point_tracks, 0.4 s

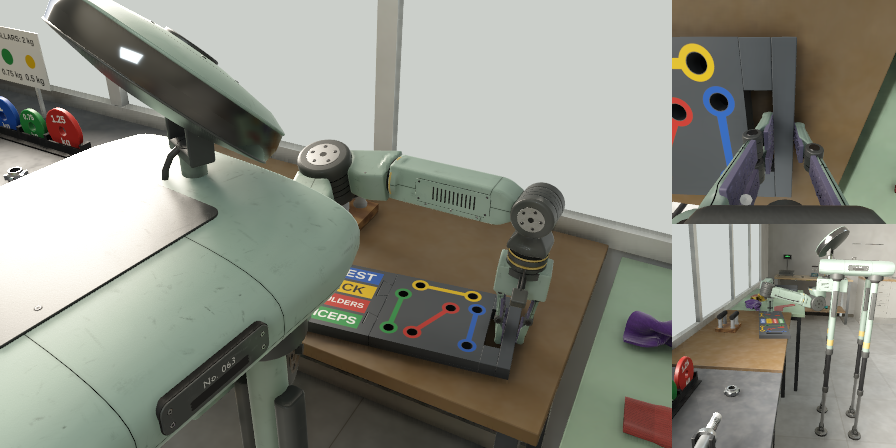R 305 186 1137, -2 84 54, 94 20 -28, 22. Base. Camera 791, -1 -85 -53
0: (522.3, 274.5, 1.073)
1: (498.0, 326.7, 1.143)
2: (522.4, 332.7, 1.131)
base: (0.000, 0.000, 0.000)

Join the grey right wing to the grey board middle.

0: (521.6, 274.9, 1.074)
1: (494.1, 326.4, 1.146)
2: (526.2, 334.0, 1.130)
